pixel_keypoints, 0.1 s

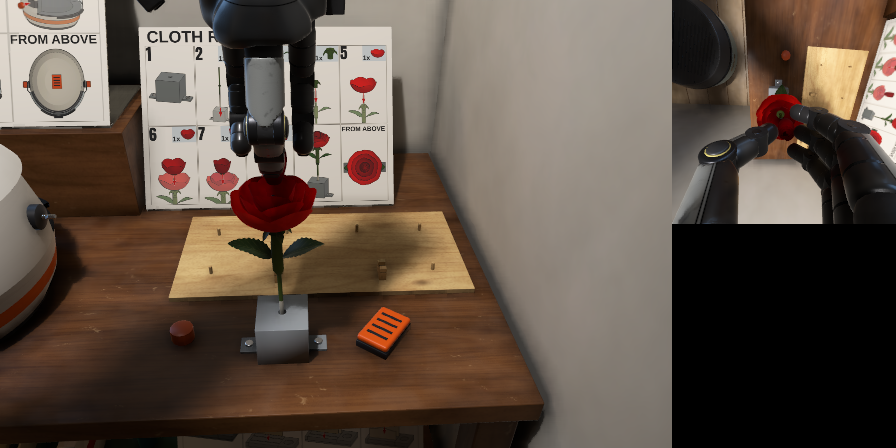R -61 -76 504, -3 80 61, -6 -61 79, 20, tips 0 -20 175, 30 16 177, 0 24 178, -30 16 177. Base. Camera 482, 1 -83 -55

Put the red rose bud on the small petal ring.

R427197496434403508435382485t500505498i500500500m500491497r500500500 B500500500
